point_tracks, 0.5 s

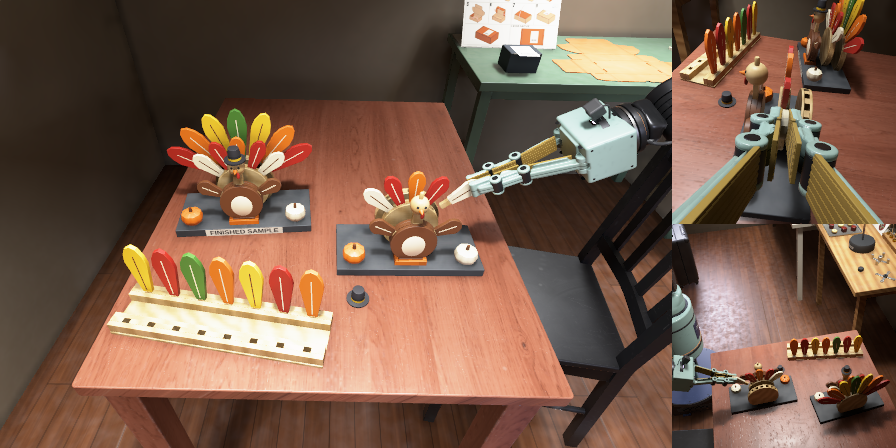R 276 -78 767, -90 34 28, -1 -65 76, 6. Base. Camera 616, 2 -76 -65
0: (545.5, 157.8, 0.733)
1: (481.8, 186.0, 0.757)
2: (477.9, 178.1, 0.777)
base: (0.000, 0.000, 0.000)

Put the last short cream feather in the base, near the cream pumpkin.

0: (533.1, 163.7, 0.741)
1: (470.0, 190.6, 0.767)
2: (467.3, 184.5, 0.782)
